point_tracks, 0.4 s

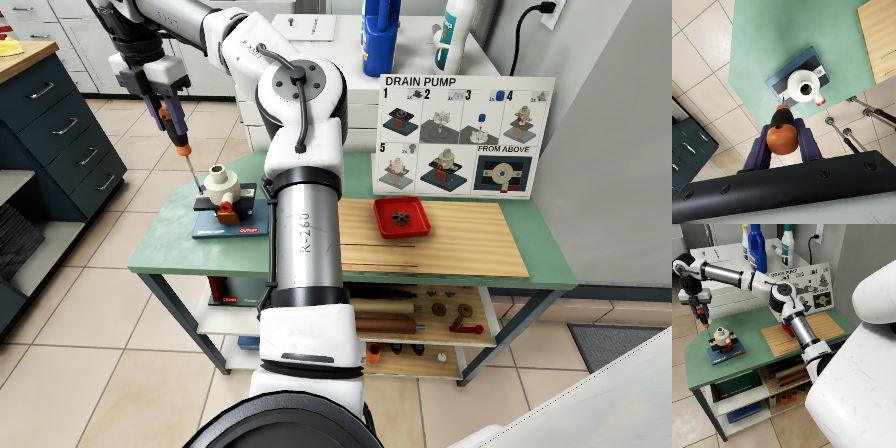R -311 -188 596, -1 68 73, 95 25 -21, 31. Base. Head -24 48. Camera 591, 0 -67 -74
0: (143.6, 56.6, 0.508)
1: (159.8, 121.8, 0.602)
2: (182.3, 126.6, 0.591)
base: (0.000, 0.000, 0.000)
head: (-0.412, 0.838)

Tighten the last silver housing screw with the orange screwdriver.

0: (147.3, 56.9, 0.510)
1: (162.9, 127.7, 0.589)
2: (184.9, 120.9, 0.606)
